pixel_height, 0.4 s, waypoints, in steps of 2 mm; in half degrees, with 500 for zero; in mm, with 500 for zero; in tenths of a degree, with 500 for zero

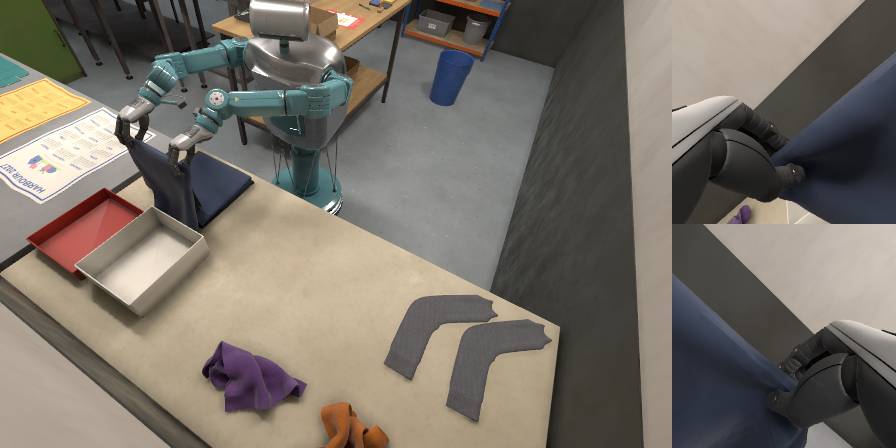R -579 658 795, -23 90 -37, -46 -44 -77, 3, tips 16 40 123, 22 59 125, 5 59 126. L -403 660 687, -23 90 -38, 46 44 77, 2, tips 19 -41 123, 22 -59 126, 5 -57 125. Base. Camera 1684, 6 79 61, 100 -7 0

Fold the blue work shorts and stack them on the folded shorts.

R140144505496500501497t505535480i498475488m500486493 L187170504497500502498t501466481i497526487m499513493 B500500500
